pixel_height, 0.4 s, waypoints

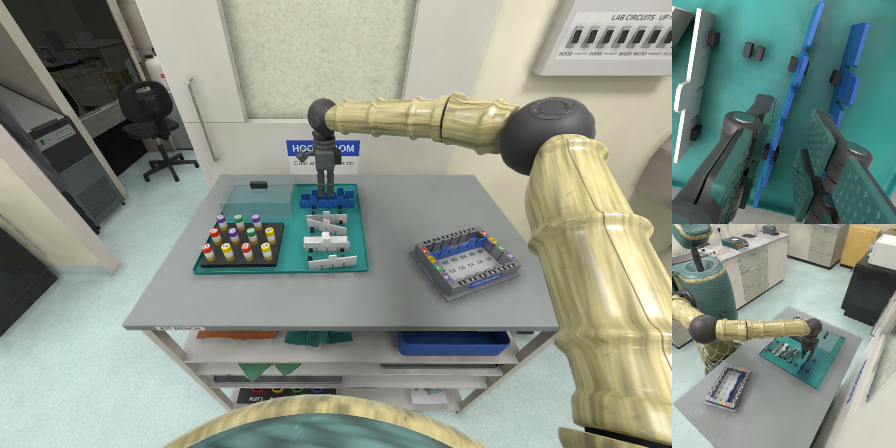R -33 468 703, 0 100 0, -3 0 100, 24. Head 11 42. Camera 553, 0 66 75, 100 0 0

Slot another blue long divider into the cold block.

R326198043 E500500
